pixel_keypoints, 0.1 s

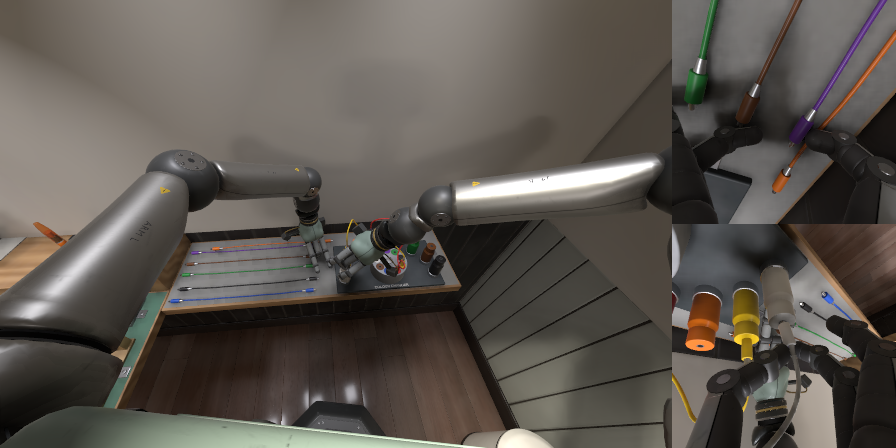R 29 95 650, -50 39 77, -57 51 -64, 0, tips 0 -2 142, 23 48 150, 0 14 148, -23 39 147. L -85 87 831, 0 68 73, -45 -65 61, 36, tips 0 28 129, 23 -101 131, 0 -26 130, -23 -102 129. Base. Camera 1513, 0 -69 -72

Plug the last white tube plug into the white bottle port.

R535535521512552518508559519t500511494i500500500m500473488r500499500 L473501502473528498478542505t500499500i500497497m500500500r500500500 B500500500
